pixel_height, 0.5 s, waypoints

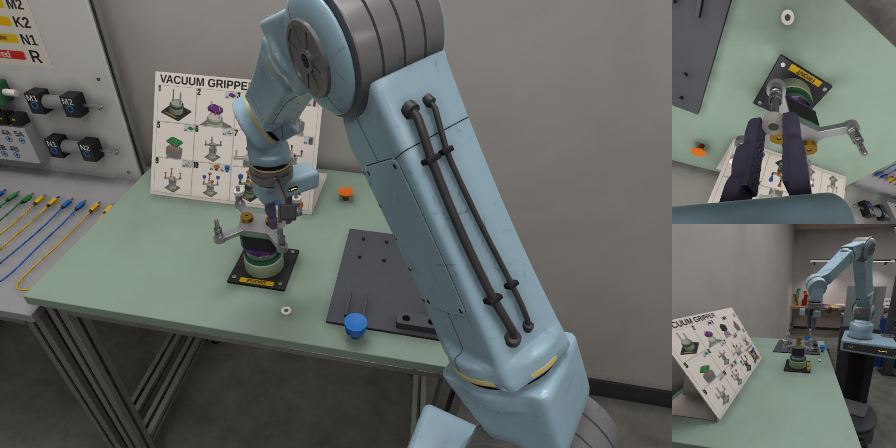R -97 471 598, -1 100 1, -84 0 -55, 17. Base. Camera 651, 1 62 78, 100 -2 0

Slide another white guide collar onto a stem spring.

R275223172499499499493
